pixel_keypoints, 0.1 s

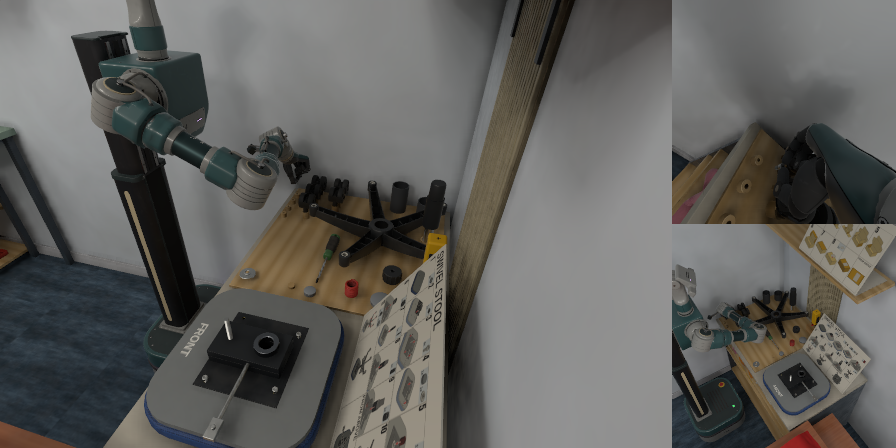R -136 -150 1321, 21 84 50, 29 -54 79, 0, tips 17 36 106, 19 57 107, 7 43 69, -10 41 60, -21 40 55. Base. Camera 1429, 2 -82 -57

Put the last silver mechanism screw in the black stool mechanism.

R453393464461444464463440464t500502499i500498499m500500500r500499500l500500501 B500500500
